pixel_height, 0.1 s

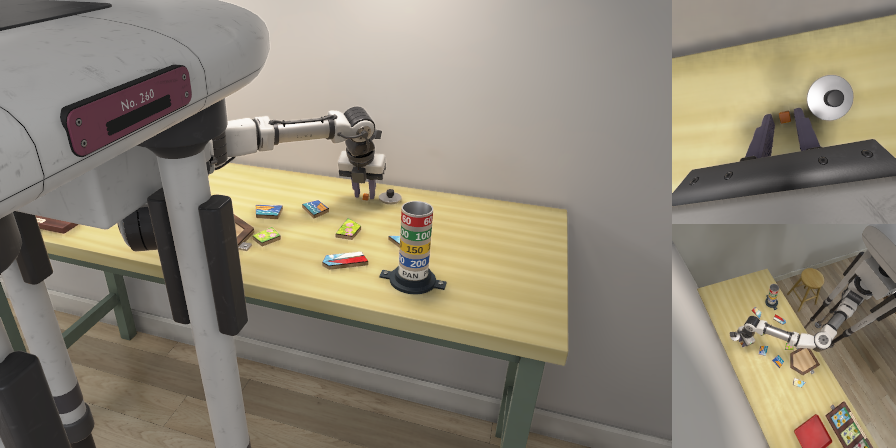R 68 642 1304, 10 94 32, 96 -1 -27, 29. Base. Camera 663, -1 49 87, 100 1 0

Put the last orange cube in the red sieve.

R364192019500500500500
